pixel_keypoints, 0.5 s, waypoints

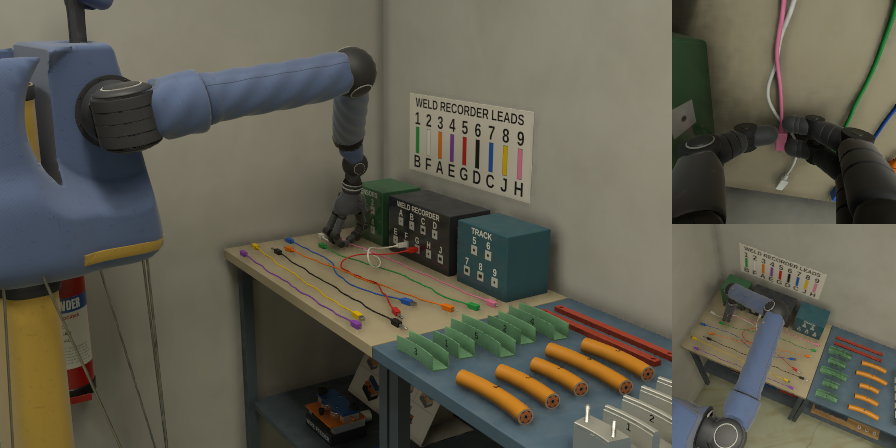R 26 60 2580, -11 90 43, -78 19 -60, 5, tips 0 -19 160, 15 7 160, -15 12 158. Base. Camera 739, -2 -97 -26

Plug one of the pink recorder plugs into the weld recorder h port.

R513475502511526501506528503t500519488i500485491m500487495 B500500500
